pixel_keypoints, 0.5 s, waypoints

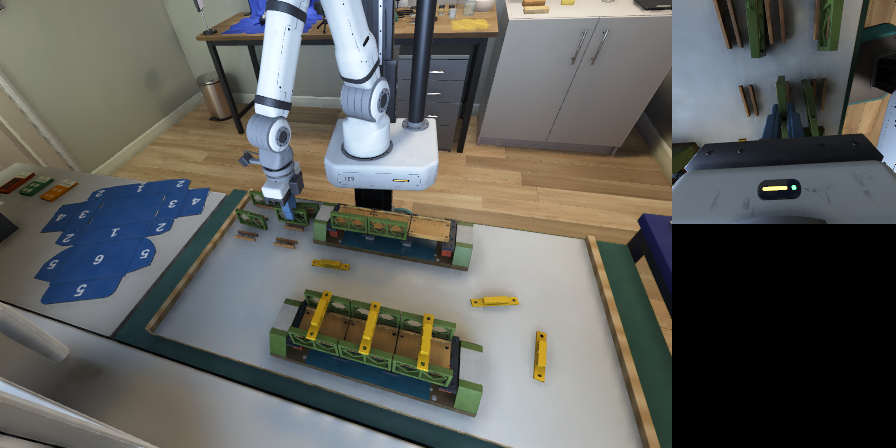R -113 -29 789, 10 69 71, 30 -70 64, 9. Camera 599, -10 -69 -72

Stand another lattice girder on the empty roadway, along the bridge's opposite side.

R466387414473457426477449420
